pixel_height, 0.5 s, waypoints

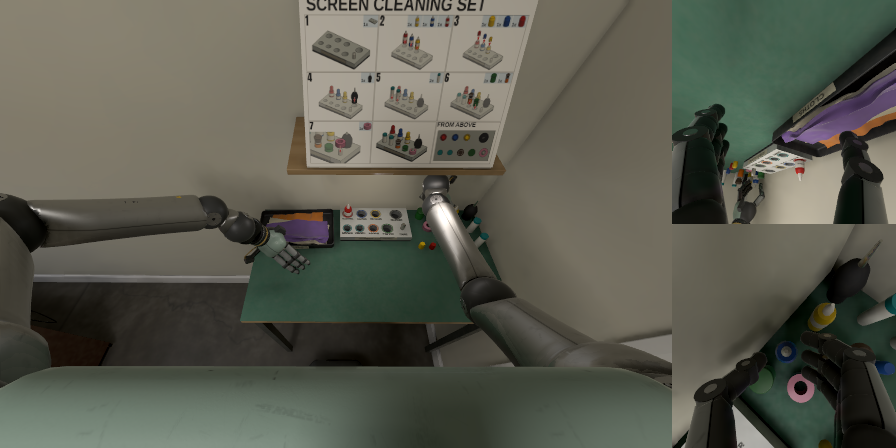R 384 708 586, 37 86 36, 70 -1 -71, 39, tips 0 -29 145, 23 28 147, 0 28 147, -23 27 146. L -149 690 389, 39 89 23, -52 1 85, 126, tips 0 75 145, 23 -74 147, 0 -74 147, -23 -74 147. Base. Head 0 54. Camera 784, 0 81 58, 100 0 0

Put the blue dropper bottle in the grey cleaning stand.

R434209054500500500501t500500500i500499500m500500500r500500500 L290248094t500500500i500500500m500501500r500500500 B500500500
